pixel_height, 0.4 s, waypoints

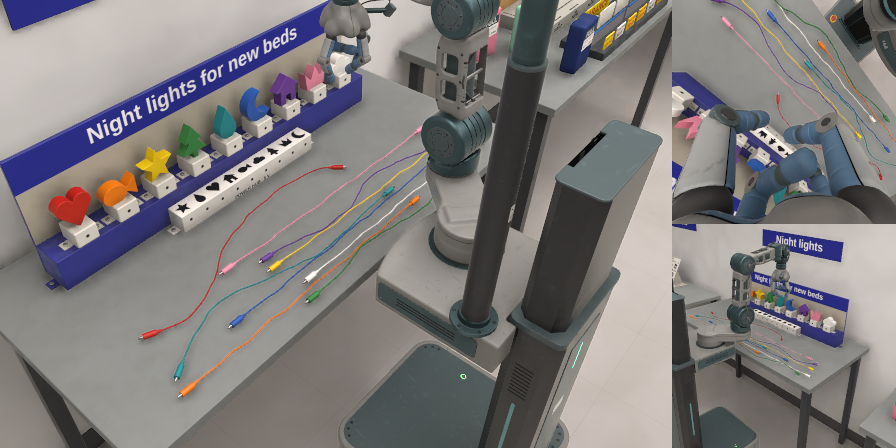R 17 750 1354, 0 100 0, -66 0 -75, 67, tips 0 -39 158, 13 0 149, 0 47 158, 23 0 98. Base. Camera 1056, 0 67 74, 100 0 0

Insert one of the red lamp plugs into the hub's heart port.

R344067307500500500478t500499500i481500487m500476494r500500500 B500500500
